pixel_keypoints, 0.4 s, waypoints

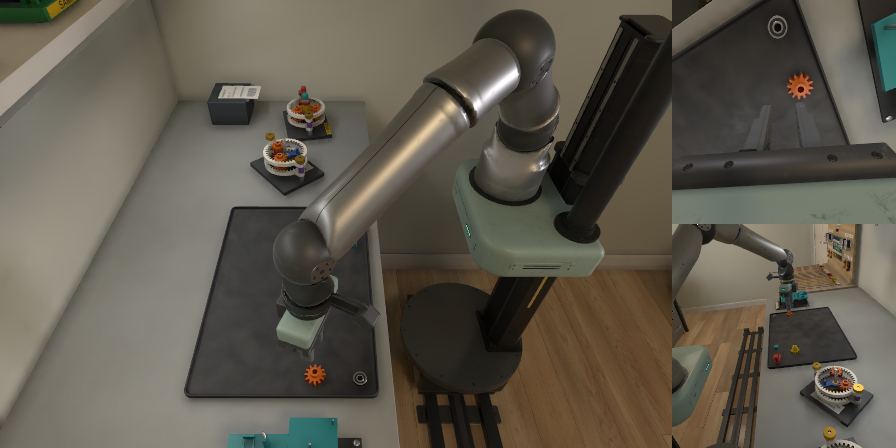R -39 191 656, -1 70 71, -37 66 -66, 25. Base. Camera 662, 1 -71 -71

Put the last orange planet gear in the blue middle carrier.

R475649494482690494472728493 B500500500
